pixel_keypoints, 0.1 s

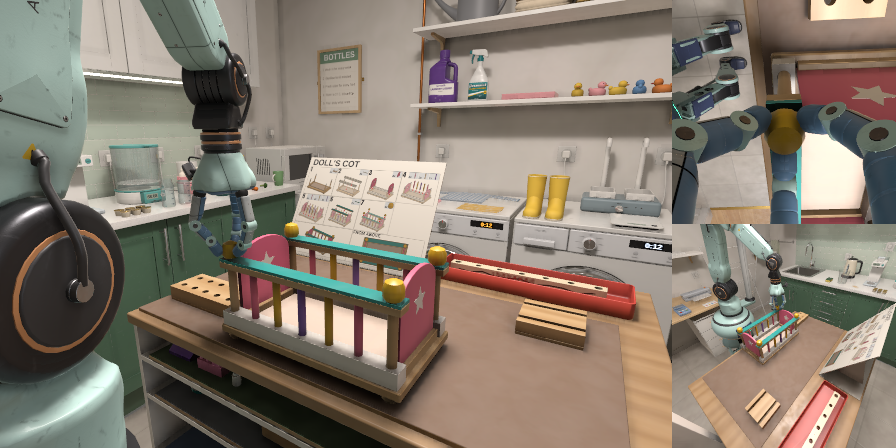R -171 35 623, 1 97 24, 91 -11 39, 21, tips 0 -18 147, 16 9 147, -16 10 146. Base. Camera 354, -1 -97 -24

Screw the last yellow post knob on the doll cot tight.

R389419500387529514402530485t500514494i483491490m515491491 B500500500
